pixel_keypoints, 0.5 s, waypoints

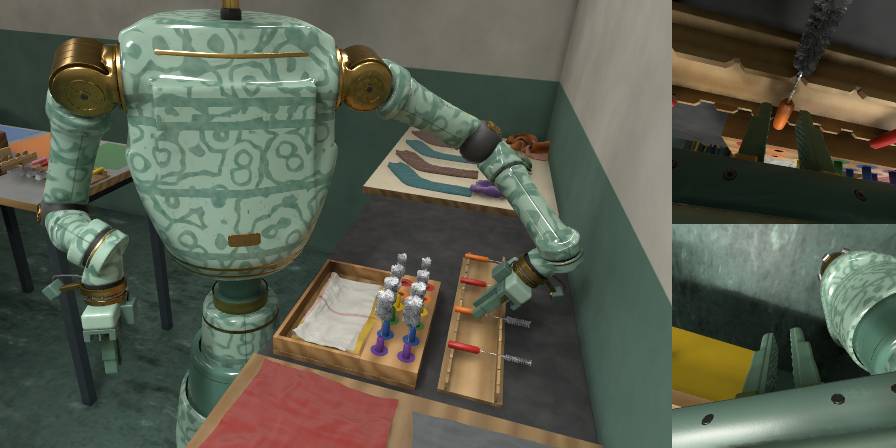R -380 236 856, -3 95 31, -19 -31 93, 15. L 304 178 1065, -60 62 51, -31 40 -86, 26. Base. Camera 646, 5 -90 -43

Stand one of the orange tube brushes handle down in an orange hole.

R270609500 L684583505639639504641622504 B500500500
